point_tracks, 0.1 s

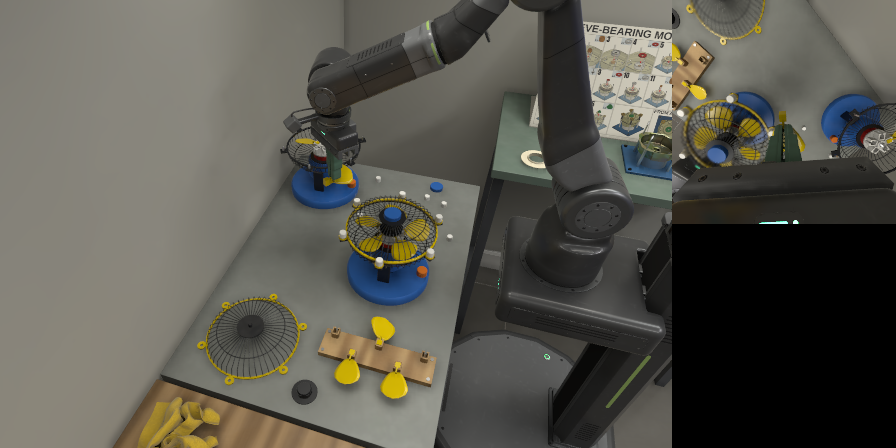R -3 -111 1017, 2 72 69, -52 -58 62, 2. Base. Camera 862, -2 -72 -69
0: (332.5, 122.2, 0.934)
1: (336.3, 173.7, 1.010)
2: (331.0, 168.5, 1.024)
base: (0.000, 0.000, 0.000)

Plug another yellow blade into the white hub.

0: (333.4, 112.2, 0.978)
1: (336.4, 162.0, 1.055)
2: (332.7, 157.2, 1.068)
